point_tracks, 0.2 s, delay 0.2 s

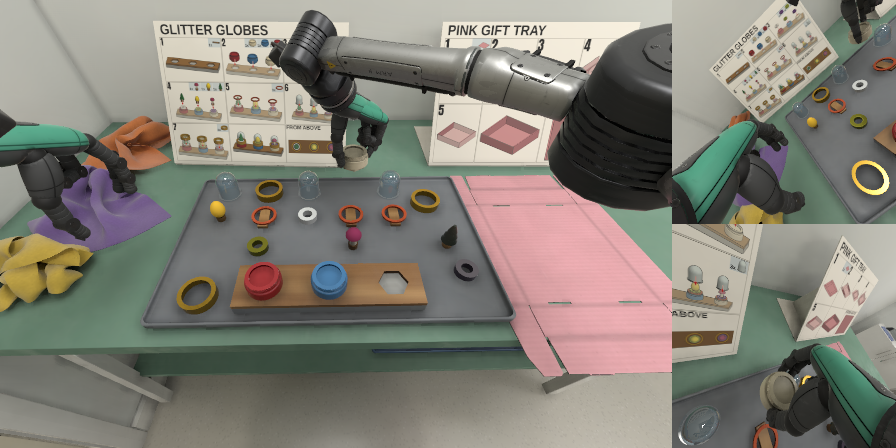R 35 -134 543, 0 71 70, 75 -46 47, 48, tips 15 15 124, 24 78 125, 6 78 125, -10 40 59, -21 40 53. L -300 -24 362, 0 67 74, -11 73 -67, 68, tips 15 -5 124, 24 -89 126, 6 -88 126, -10 -41 66, -22 -39 60. Base. Head 0 35. Camera 416, 0 -68 -74
0: (356.3, 88.4, 0.459)
1: (339.8, 159.9, 0.527)
2: (365.3, 147.6, 0.559)
3: (0.015, 0.015, 0.124)
4: (0.024, 0.078, 0.125)
5: (0.006, 0.078, 0.125)
6: (-0.010, 0.040, 0.059)
7: (-0.021, 0.040, 0.053)
10: (25.4, 115.0, 0.273)
11: (76.5, 230.2, 0.332)
12: (122.2, 182.6, 0.391)
13: (0.015, -0.005, 0.124)
14: (0.024, -0.089, 0.126)
15: (0.006, -0.088, 0.126)
16: (-0.010, -0.041, 0.066)
17: (-0.022, -0.039, 0.060)
base: (0.000, 0.000, 0.000)
head: (-0.002, 0.612)

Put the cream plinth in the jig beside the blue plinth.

0: (357.4, 86.6, 0.452)
1: (343.7, 157.9, 0.524)
2: (363.6, 148.1, 0.549)
3: (0.016, 0.033, 0.121)
4: (0.023, 0.069, 0.124)
5: (0.006, 0.068, 0.123)
6: (-0.010, 0.042, 0.056)
7: (-0.021, 0.041, 0.052)
10: (25.5, 115.0, 0.273)
11: (76.5, 230.2, 0.332)
12: (122.3, 182.5, 0.391)
16: (-0.010, -0.040, 0.065)
head: (-0.004, 0.614)
